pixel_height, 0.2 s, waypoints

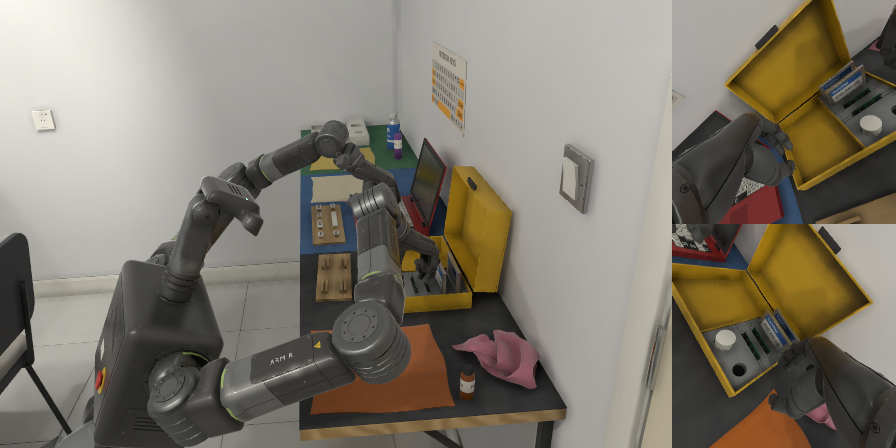R 129 613 1051, -2 100 -1, 86 2 51, 44, tips 15 17 124, 23 76 126, 6 76 125, -10 41 66, -22 40 59. L 83 570 1309, 4 100 0, -100 4 -3, 14, tips 15 -33 124, 24 -61 125, 6 -62 125, -10 -40 66, -21 -39 60. Base. Camera 713, -2 41 91, 100 5 0

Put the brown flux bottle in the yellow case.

R423292101500505499499t500500500i500500500m500500500r500500500l500500500 L380211144500500500500t500500500i500500500m500500500r500500499l500500500 B500500500
